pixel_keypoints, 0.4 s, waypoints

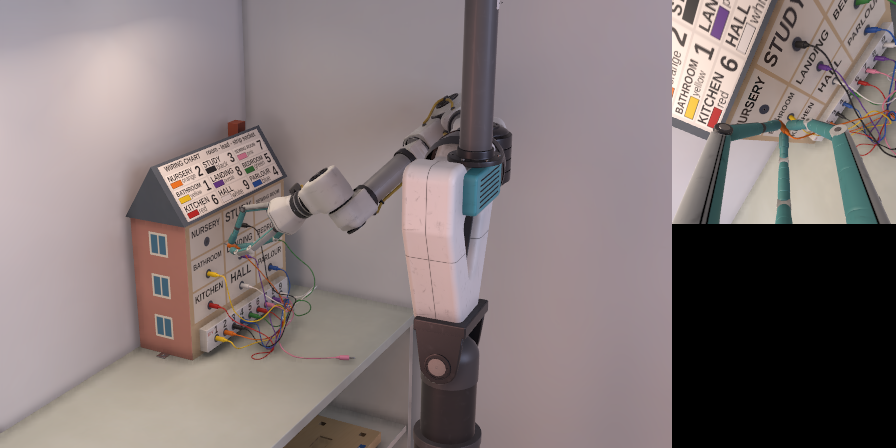R -223 49 2135, -72 42 56, 50 87 -1, 9, tips 0 -12 198, 9 5 198, -9 5 199. Base. Camera 1011, -1 -94 -33

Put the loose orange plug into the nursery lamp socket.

R427495503388522503393533503t500502500i487498496m514496495 B500500500
